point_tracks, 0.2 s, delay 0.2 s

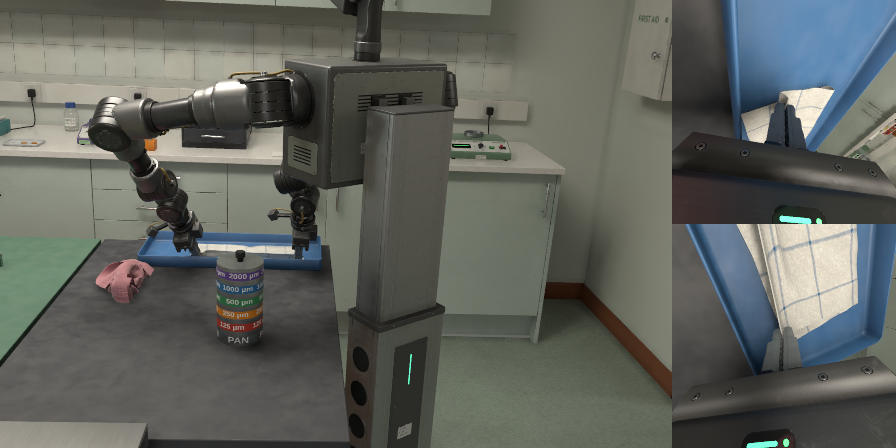R -111 94 2050, -13 76 63, -3 -64 77, 2. L -405 80 2039, 15 63 76, -1 -77 64, 2. Base. Camera 743, 5 -95 -30
0: (301.0, 223.9, 1.974)
1: (296.7, 258.0, 2.042)
2: (296.9, 252.9, 2.059)
10: (181.8, 224.7, 1.947)
11: (195.3, 247.9, 2.046)
12: (194.4, 253.9, 2.032)
base: (0.000, 0.000, 0.000)

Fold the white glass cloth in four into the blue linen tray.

0: (300.2, 205.3, 2.001)
1: (296.3, 241.3, 2.061)
2: (296.1, 237.2, 2.077)
10: (182.6, 207.1, 1.970)
11: (194.9, 235.7, 2.057)
12: (194.4, 240.3, 2.042)
